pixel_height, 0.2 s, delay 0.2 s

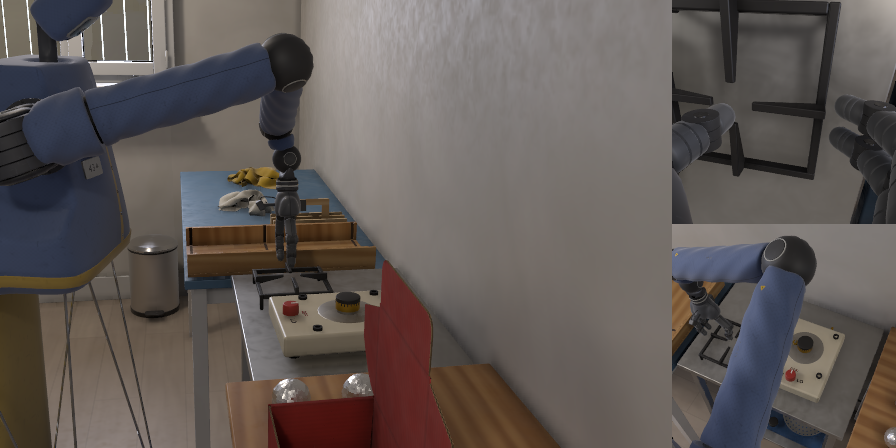R -110 681 1932, 4 98 -18, -19 18 96, 83, tips 0 -54 177, 15 52 178, -15 52 178. Camera 768, 1 29 96, 100 -3 0

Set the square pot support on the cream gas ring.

R287263063500499500499t500500500i500500500m500500500
